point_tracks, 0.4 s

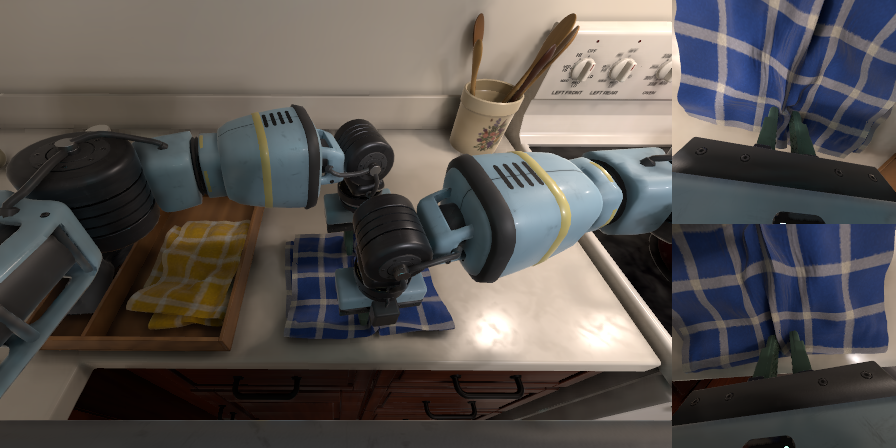R 57 146 464, 0 63 77, 99 -10 8, 17. L 39 44 554, 1 69 72, -99 10 -8, 17. Base. Head 0 49. Camera 1374, 0 -66 -75
0: (379.3, 278.3, 0.371)
1: (359.2, 316.2, 0.462)
2: (382.0, 313.2, 0.465)
10: (358.2, 198.9, 0.467)
11: (345.6, 247.1, 0.553)
12: (364.8, 244.9, 0.556)
base: (0.000, 0.000, 0.000)
head: (0.000, 0.849)

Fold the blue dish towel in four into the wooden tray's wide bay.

0: (377.5, 279.5, 0.372)
1: (359.5, 317.0, 0.464)
2: (377.6, 314.7, 0.466)
10: (356.0, 200.4, 0.469)
11: (345.4, 247.8, 0.555)
12: (360.7, 246.1, 0.558)
